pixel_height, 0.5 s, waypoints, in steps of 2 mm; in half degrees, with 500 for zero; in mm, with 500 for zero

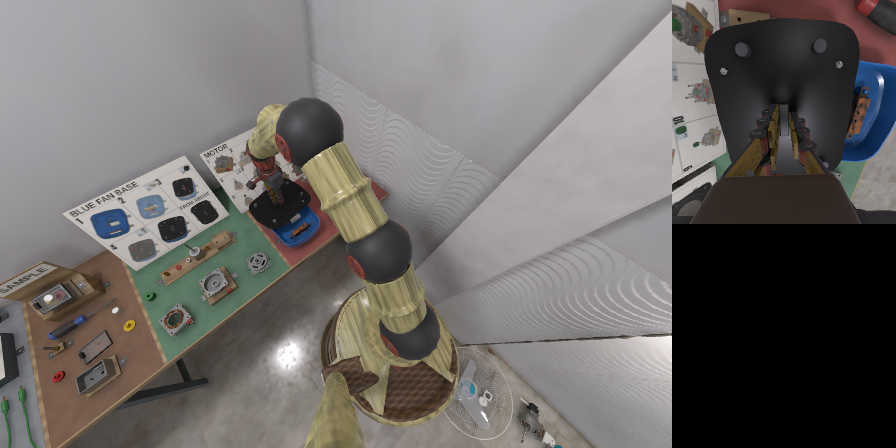R -242 782 567, 0 100 0, 76 0 -65, 13. Camera 1704, 0 87 50, 100 0 0

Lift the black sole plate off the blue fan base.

R278200449500517500487
